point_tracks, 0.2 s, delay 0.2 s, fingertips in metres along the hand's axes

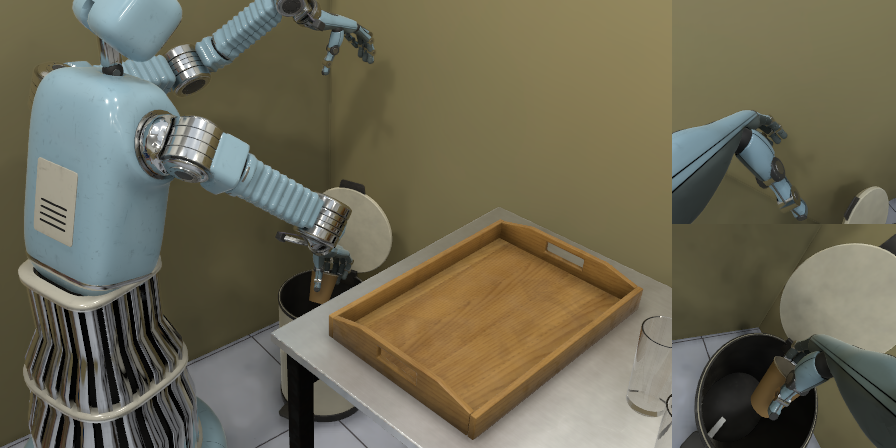R -34 151 2031, -14 96 26, 35 -20 92, 61, tips 16 49 128, 25 126 128, 6 126 127, -11 121 122, -27 124 106. L 27 -383 1851, -1 85 53, -77 33 -55, 108, tips 16 -23 126, 25 -155 127, 6 -155 127, -11 -156 122, -28 -156 103. Camera 1600, 1 -85 -53
0: (328.5, 237.0, 2.000)
1: (316.3, 284.9, 1.994)
2: (327.5, 276.7, 2.068)
3 thumb: (0.016, 0.049, 0.128)
4 index: (0.025, 0.126, 0.128)
5 middle: (0.006, 0.126, 0.127)
6 ring: (-0.011, 0.121, 0.122)
7 little: (-0.027, 0.124, 0.106)
10: (347.5, 11.9, 1.788)
11: (325.7, 67.9, 1.816)
12: (366.6, 56.1, 1.886)
13 thumb: (0.016, -0.023, 0.126)
14 index: (0.025, -0.155, 0.127)
15 middle: (0.006, -0.155, 0.127)
16 ring: (-0.011, -0.156, 0.122)
17 little: (-0.028, -0.156, 0.103)

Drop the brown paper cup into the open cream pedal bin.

0: (328.2, 241.7, 2.007)
1: (316.5, 289.3, 2.004)
2: (327.1, 281.1, 2.075)
3 thumb: (0.017, 0.051, 0.129)
4 index: (0.024, 0.124, 0.127)
7 little: (-0.027, 0.125, 0.106)
10: (347.7, 12.5, 1.789)
11: (325.9, 68.5, 1.817)
12: (366.7, 56.7, 1.887)
